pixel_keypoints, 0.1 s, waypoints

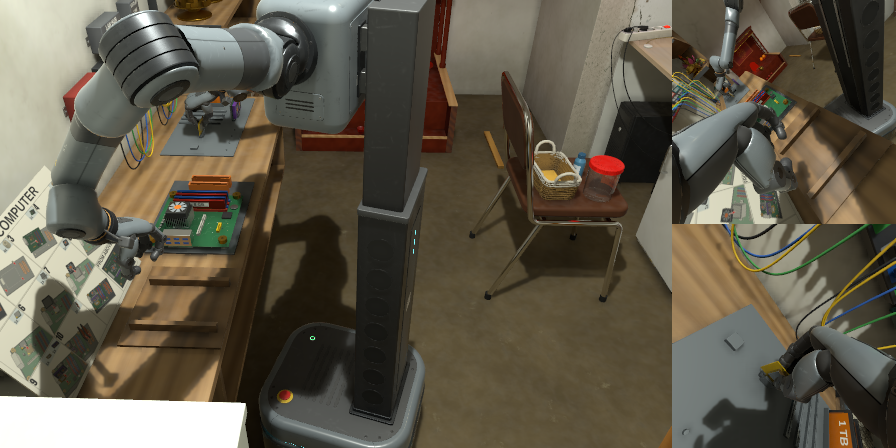R -432 -323 1806, -6 61 79, -100 -1 -7, 3, tips 17 37 123, 24 57 125, 6 55 124, -13 41 59. L -370 81 1090, 1 80 60, -32 57 -76, 16, tips 17 -24 108, 26 -69 109, 6 -44 75, -13 -40 66. Base. Camera 872, 0 -80 -60

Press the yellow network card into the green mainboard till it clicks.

R359294492365339492361339492t506538477i498477489m500479488r500501499 L295486499303572498315552502t500501500i500500500m500500500r500500500 B500500500
